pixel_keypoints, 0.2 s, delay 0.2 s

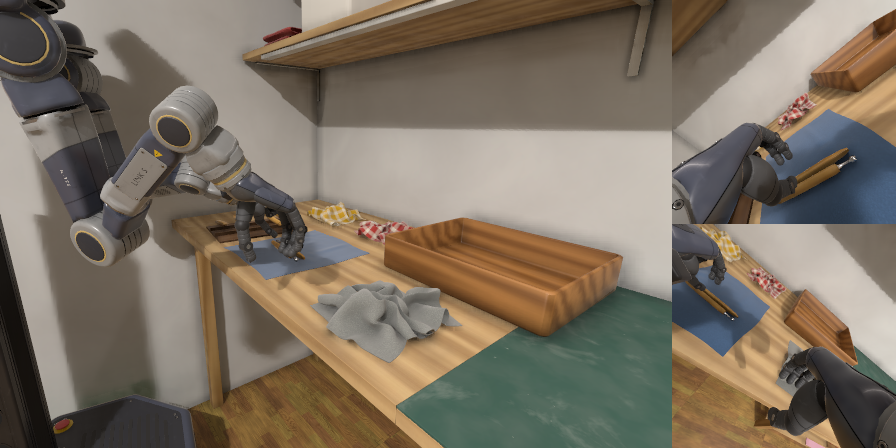R -113 43 596, -1 96 27, 82 -15 56, 44, tips 15 18 124, 21 76 125, 4 76 125, -12 77 122, -28 79 109. L -139 11 895, 33 83 45, -77 52 -37, 23, tips 15 -28 124, 24 -65 125, 6 -66 125, -10 -40 66, -21 -39 60. Base. Camera 1070, 1 -96 -27

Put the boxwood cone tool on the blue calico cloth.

R428430500416542503448532498t500500500i500500500m500500500r500500500 L423428578435494572448483571t500500500i500500500m500500500r500500500l500500500
